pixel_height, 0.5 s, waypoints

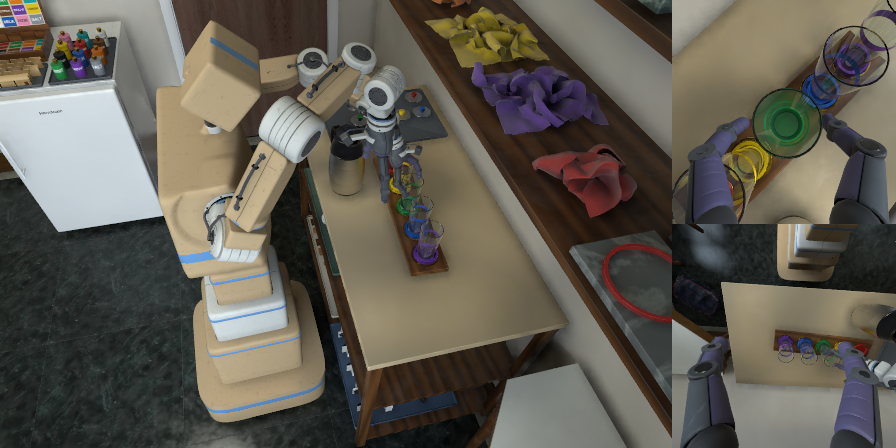R 105 773 790, 0 100 0, -25 0 97, 126, tips 0 -74 146, 0 74 147. L 262 1076 1058, 44 85 -28, -53 -1 -85, 84, tips 0 51 146, 0 -50 147. Base. Camera 1205, 1 77 64, 100 -2 0

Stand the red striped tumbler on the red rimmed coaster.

R374173433i500500500 L409163184499487499501t500500500i500499500 B500500500
